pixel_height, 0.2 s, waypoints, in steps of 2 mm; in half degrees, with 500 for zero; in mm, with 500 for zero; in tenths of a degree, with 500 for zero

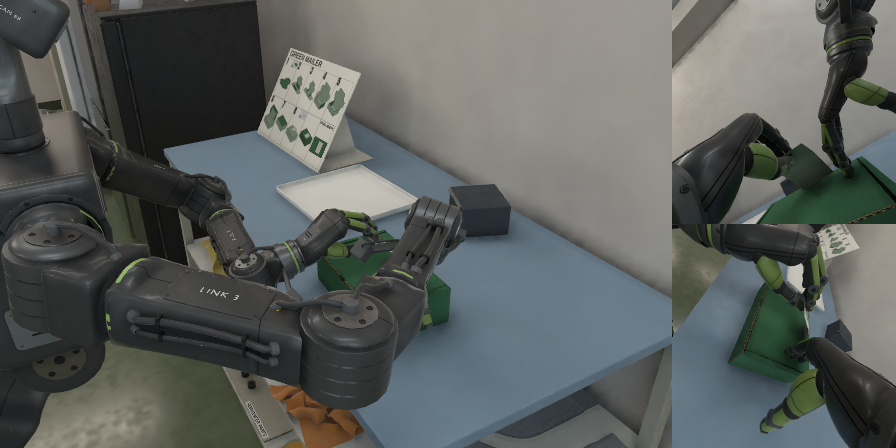R 114 587 796, 14 99 -2, -16 4 99, 96, tips 15 -12 123, 21 106 124, 4 106 126, -13 107 121, -28 104 102. L 47 528 897, 82 41 39, -37 91 -18, 0, tips 14 -41 124, 20 -53 125, 4 -52 126, -13 -48 121, -27 -50 110. Base. Camera 1437, -2 48 88, 100 3 0

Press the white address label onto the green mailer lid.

R414300425494500501499t500500500i500500500m500506500l500500500 L368249446500500500500t499493498i500504498m500503499r500500500l500500500 B500500500
